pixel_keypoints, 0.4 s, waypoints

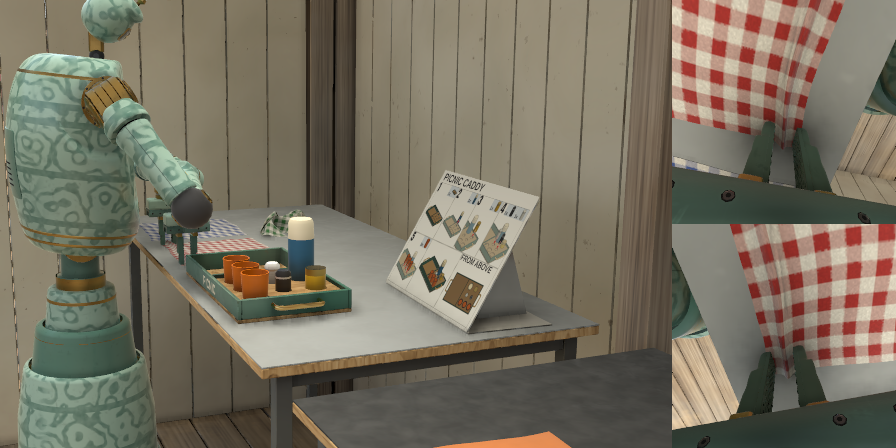R -382 90 2410, -1 98 19, 92 -7 38, 20. L -471 46 2637, -1 98 19, -92 6 -38, 20. Base. Camera 556, 0 -98 -19

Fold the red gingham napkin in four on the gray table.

R352483501348553502360551500 L335461501330525502341523501 B500500500
